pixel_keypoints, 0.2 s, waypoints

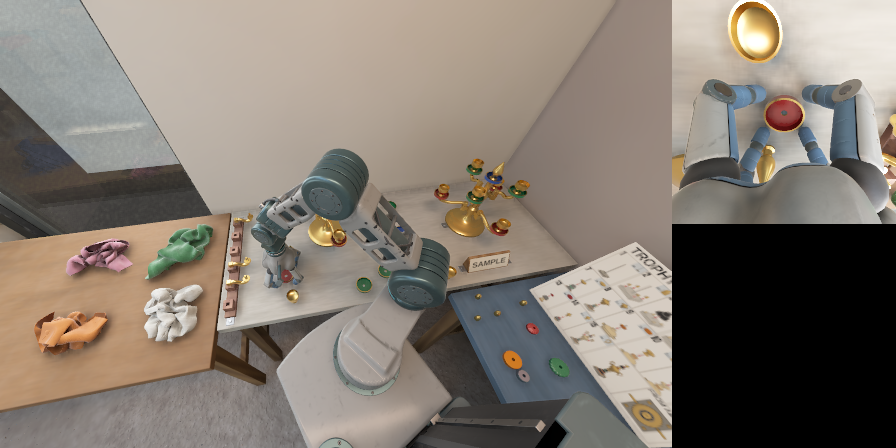R -177 176 826, 0 63 77, -83 -43 35, 70, tips 0 -45 158, 45 0 157, 0 44 158, -44 0 157. Base. Head -33 51. Camera 1549, 0 -63 -77

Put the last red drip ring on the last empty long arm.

R442546499458582502441565497t500502500i498500500m500498500r502500500 B500500500 E500500
